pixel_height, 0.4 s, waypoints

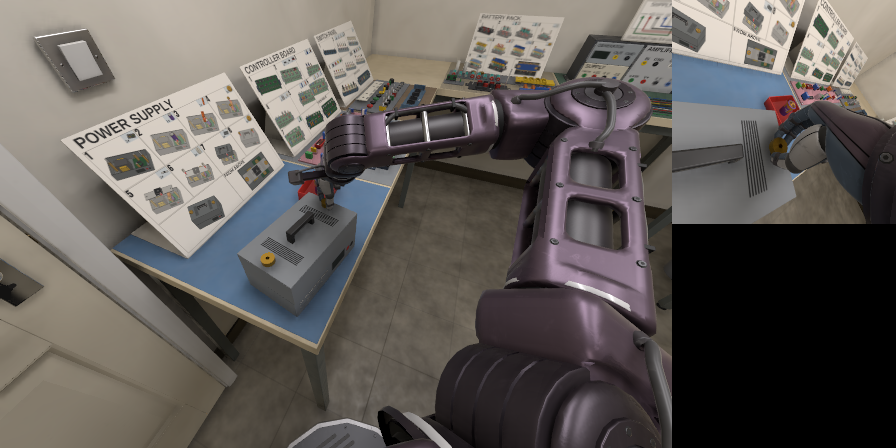R -20 351 409, -1 100 -1, -24 0 97, 16, tips 11 25 104, 20 54 105, 5 54 106, -8 35 48, -18 34 44. Base. Head -31 46. Camera 482, 0 72 70, 100 0 0

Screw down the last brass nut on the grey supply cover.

R326199132500583499485t504513497i499494498m500492497r500500500l500501499 B500500500
